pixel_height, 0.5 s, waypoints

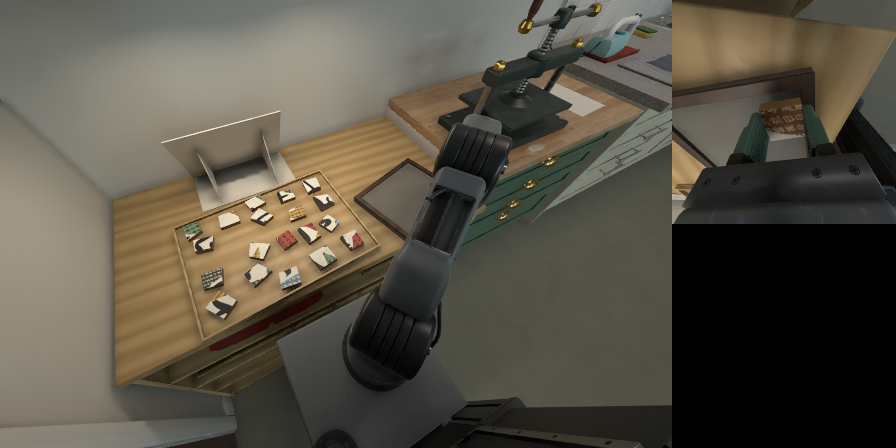R 373 609 610, 0 100 -1, 69 0 -72, 44. Base. Head -27 54. Camera 666, 0 81 59, 100 0 0

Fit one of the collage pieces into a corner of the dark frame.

R448182055501501500498 B500500500
